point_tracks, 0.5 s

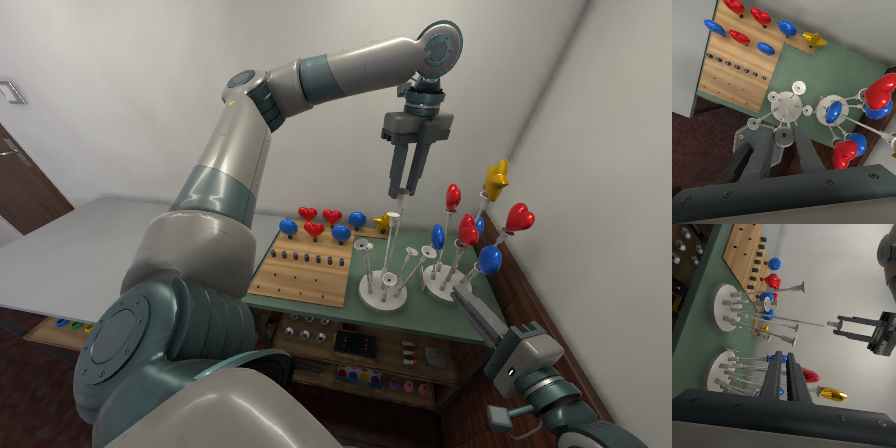R 263 148 476, -21 -51 84, -2 -85 -52, 9. L 154 -78 523, -3 79 61, 94 -19 29, 36. Base. Head 46 38. Camera 651, 0 -79 -62
0: (506.8, 347.4, 0.376)
1: (457.0, 297.3, 0.484)
2: (460.7, 287.7, 0.468)
10: (413.5, 137.0, 0.451)
11: (411.0, 188.1, 0.531)
12: (390.7, 191.5, 0.515)
base: (0.000, 0.000, 0.000)
head: (0.806, 0.663)

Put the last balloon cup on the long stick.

0: (506.5, 347.2, 0.376)
1: (456.7, 297.2, 0.484)
2: (460.4, 287.5, 0.468)
10: (418.9, 139.4, 0.454)
11: (415.5, 189.8, 0.535)
12: (396.0, 193.3, 0.519)
head: (0.803, 0.663)
